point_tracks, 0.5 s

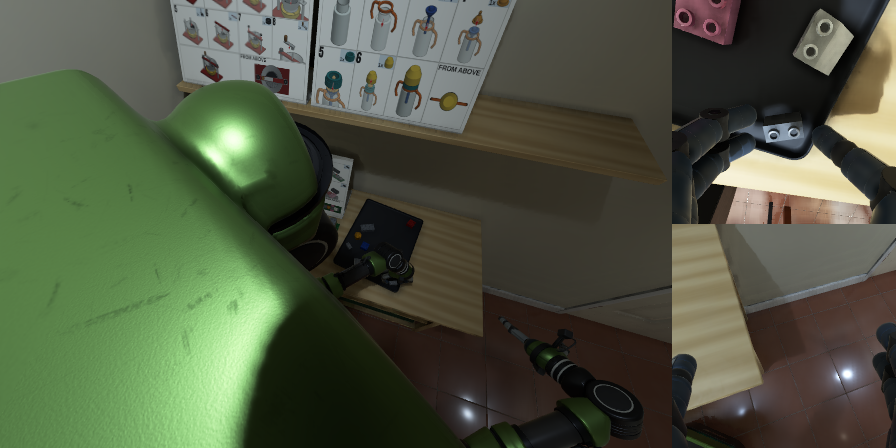R 587 333 675, 43 -3 90, 83 40 -38, 126, tips 0 -75 146, 12 74 147, -12 74 147. L 241 232 925, 0 51 86, 98 17 -11, 40, tips 0 29 145, 12 -28 147, -12 -28 147. Base. Head 58 59. Camera 1805, 0 -51 -86
0: (546.7, 356.1, 0.566)
1: (502.6, 320.0, 0.703)
2: (559.3, 348.4, 0.647)
3: (0.000, -0.075, 0.146)
4: (0.012, 0.074, 0.147)
5: (-0.012, 0.074, 0.147)
10: (400.5, 269.4, 0.822)
11: (400.7, 280.6, 0.922)
12: (386.0, 277.7, 0.928)
13: (0.000, 0.029, 0.145)
14: (0.012, -0.028, 0.147)
15: (-0.012, -0.028, 0.147)
base: (0.000, 0.000, 0.000)
head: (1.017, 1.033)

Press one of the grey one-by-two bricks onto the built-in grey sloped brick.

0: (546.7, 356.1, 0.566)
1: (502.5, 319.9, 0.703)
2: (559.2, 348.3, 0.647)
10: (397.3, 270.0, 0.832)
11: (397.8, 281.0, 0.932)
12: (383.3, 278.1, 0.939)
14: (0.012, -0.027, 0.146)
